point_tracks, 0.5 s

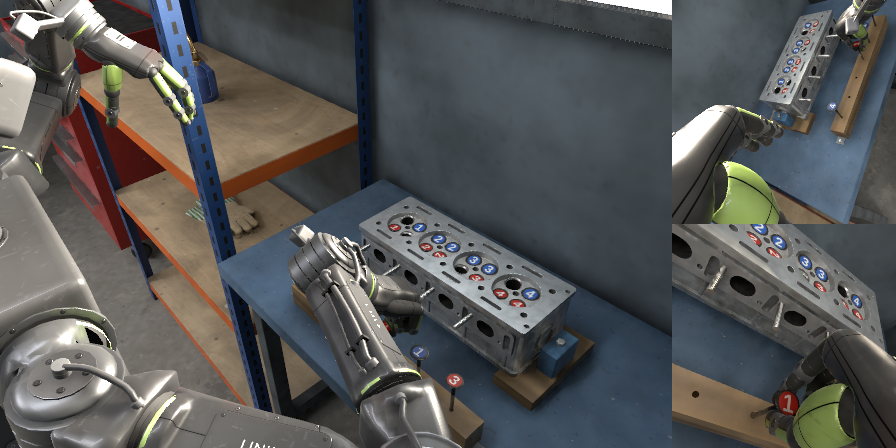R 79 165 805, 6 80 59, 87 -34 36, 0, tips 15 36 124, 16 55 126, 6 44 68, -10 40 60, -21 39 55. L -293 -165 830, 6 80 59, -100 3 6, 96, tips 15 12 123, 21 -106 124, 4 -106 125, -13 -107 122, -28 -104 102. Base. Camera 718, -6 -80 -60
0: (386.4, 272.4, 0.733)
1: (381.4, 334.0, 0.801)
2: (392.4, 328.6, 0.808)
3: (0.015, 0.036, 0.124)
4: (0.016, 0.055, 0.126)
5: (0.006, 0.044, 0.068)
6: (-0.010, 0.040, 0.060)
7: (-0.021, 0.039, 0.055)
10: (125.1, 40.6, 0.759)
11: (111.6, 119.4, 0.833)
12: (184.0, 116.1, 0.826)
13: (0.015, 0.012, 0.123)
14: (0.021, -0.106, 0.124)
15: (0.004, -0.106, 0.125)
16: (-0.013, -0.107, 0.122)
17: (-0.028, -0.104, 0.102)
base: (0.000, 0.000, 0.000)

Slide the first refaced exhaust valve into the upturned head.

0: (387.4, 234.9, 0.697)
1: (381.7, 303.1, 0.764)
2: (393.2, 297.8, 0.772)
3: (0.016, 0.043, 0.122)
4: (0.017, 0.047, 0.123)
5: (0.006, 0.044, 0.065)
6: (-0.010, 0.042, 0.058)
7: (-0.021, 0.040, 0.053)
10: (125.0, 40.6, 0.759)
11: (111.7, 119.5, 0.833)
12: (184.0, 116.1, 0.826)
